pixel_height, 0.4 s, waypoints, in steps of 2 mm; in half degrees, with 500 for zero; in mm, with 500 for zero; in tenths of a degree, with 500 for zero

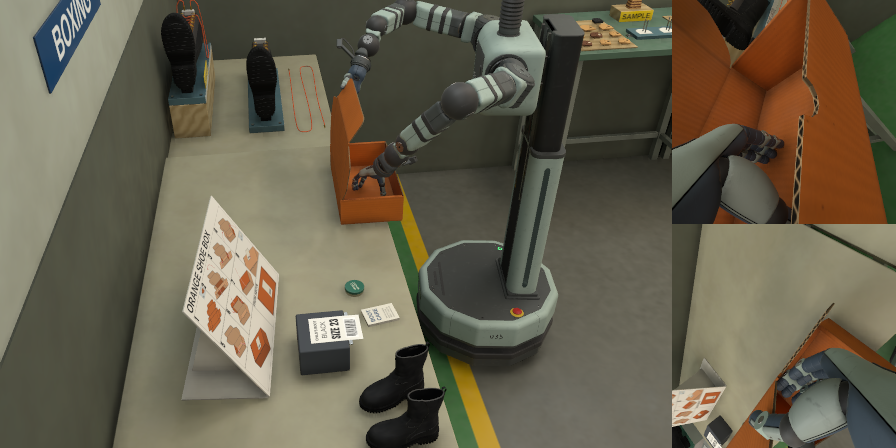R 9 839 1841, -27 0 -96, -24 97 6, 31, tips 19 18 105, 15 62 105, 4 63 105, -11 63 102. L 92 1096 1689, -3 100 0, 71 2 -70, 81, tips 12 6 103, 17 -89 104, 1 -89 105, -10 -90 102. Base. Camera 1890, -1 58 81, 100 1 0

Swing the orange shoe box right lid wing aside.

R345095524510500536503t482497498i504498500m500500500r500500500 L372194391499501497499t503501500i500499500m504498501r500500500 B500500500
